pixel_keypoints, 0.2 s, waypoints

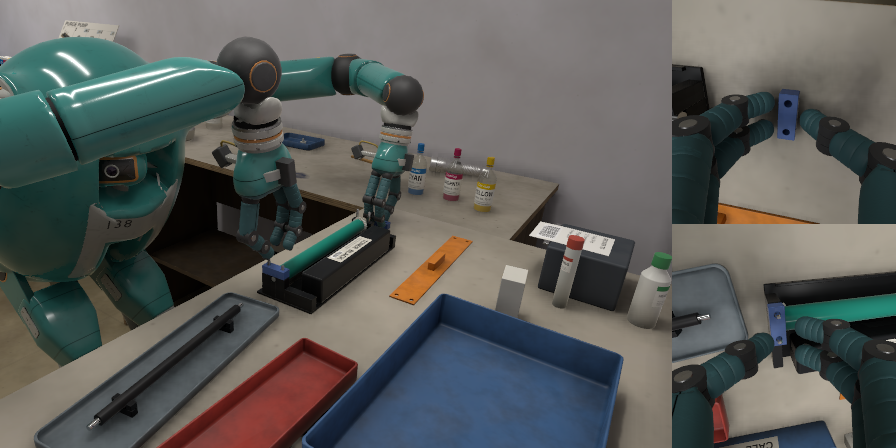R -84 27 678, 6 85 53, 53 -47 71, 15, tips 0 -16 144, 12 16 146, -12 15 146. L 87 -12 968, -16 95 25, 51 -14 85, 18, tips 0 20 144, 12 -15 147, -12 -15 147. Camera 379, 5 -92 -39

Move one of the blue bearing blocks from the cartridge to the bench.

R426409500429540497446517503t500496501i500503501m500503501 L554399500548486506537492494t500505502i500492500m500492500
